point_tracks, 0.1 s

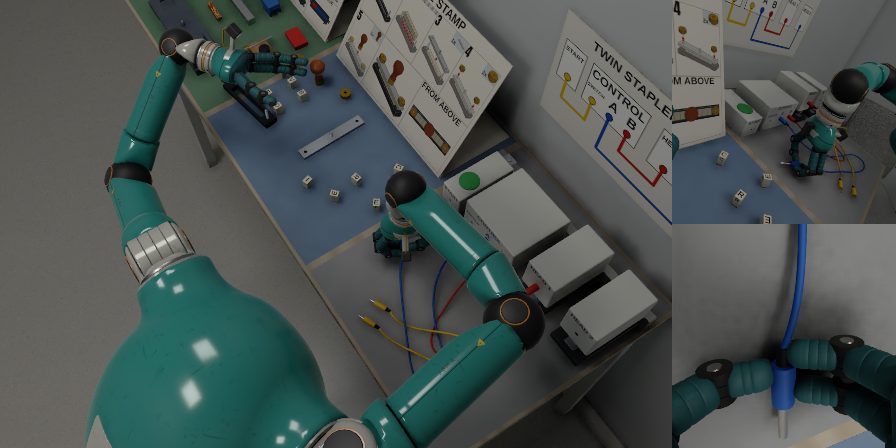R 137 53 1442, 6 47 88, -100 8 3, 8, tips 0 -14 129, 12 10 130, -12 12 131. L -97 -271 1355, 92 34 -17, -35 59 -73, 126, tips 0 75 145, 12 -74 147, -12 -74 147. Base. Camera 1310, -7 -47 -88
0: (403.3, 220.7, 1.336)
1: (408.8, 248.2, 1.441)
2: (395.3, 249.2, 1.442)
3: (0.000, -0.014, 0.129)
4: (0.012, 0.010, 0.130)
5: (-0.012, 0.012, 0.131)
10: (228.2, 63.0, 1.376)
11: (268.4, 99.2, 1.302)
12: (299.1, 65.6, 1.409)
13: (0.000, 0.075, 0.145)
14: (0.012, -0.074, 0.147)
15: (-0.012, -0.074, 0.147)
base: (0.000, 0.000, 0.000)

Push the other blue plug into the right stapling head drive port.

0: (403.5, 217.4, 1.325)
1: (407.1, 245.6, 1.430)
2: (397.2, 246.3, 1.431)
3: (0.000, -0.010, 0.127)
4: (0.012, 0.006, 0.128)
5: (-0.012, 0.007, 0.129)
